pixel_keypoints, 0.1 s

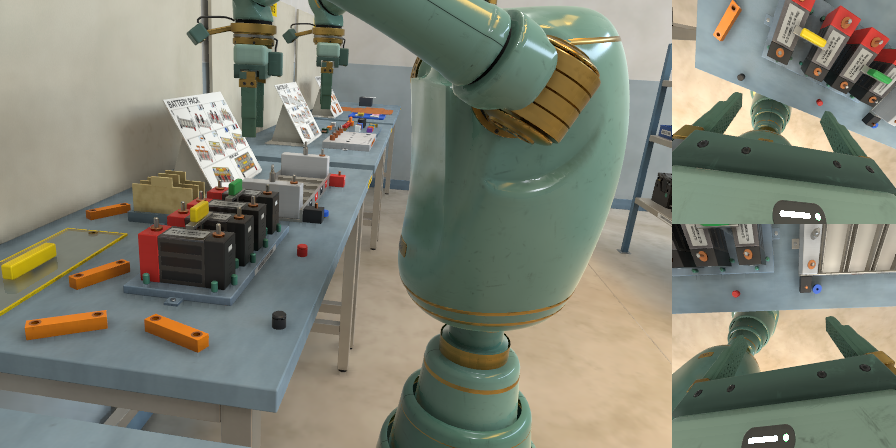R -24 -272 1159, -5 95 30, -4 -31 95, 110. L -134 -161 845, -5 95 30, -4 -30 95, 110. Base. Camera 397, 5 -95 -30

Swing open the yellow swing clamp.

R491231500 L417234500 B526500474
